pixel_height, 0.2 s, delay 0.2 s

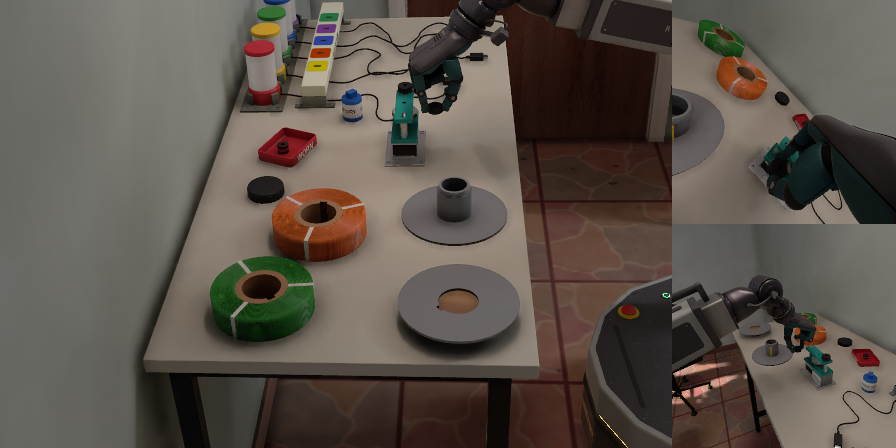R 114 843 1556, 0 100 0, -99 0 -11, 5, tips 17 27 122, 17 61 122, 7 32 70, -8 28 64, -17 31 57. Base. Camera 954, -4 57 82, 100 6 0

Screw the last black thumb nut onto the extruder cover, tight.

R423098124500467500495t502518494i502483495m500500500r500500499l501500501 B500500500
